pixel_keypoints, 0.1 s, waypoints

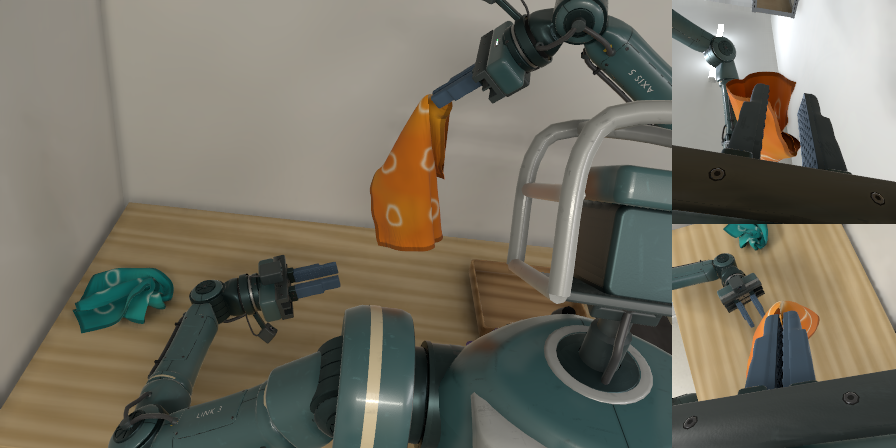R 150 -180 908, -70 36 61, 26 -67 69, 2. L -8 87 1082, 98 -22 -3, -11 -59 80, 25. Base. Camera 1675, 8 -82 -57

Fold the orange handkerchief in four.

R678240499603315497606300501 L440585507506548500508574501
